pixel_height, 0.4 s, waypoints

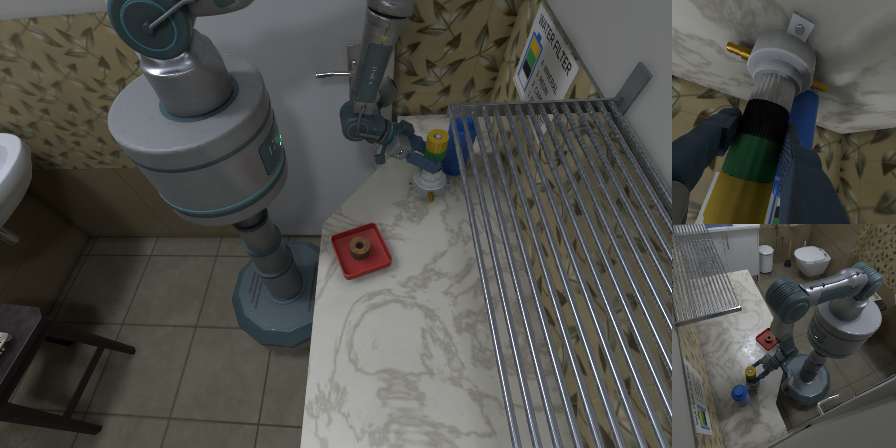R 198 688 688, 82 57 8, -9 0 100, 52. Camera 798, -8 83 56, 100 10 0

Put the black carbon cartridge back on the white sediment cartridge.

R430152105500500500490
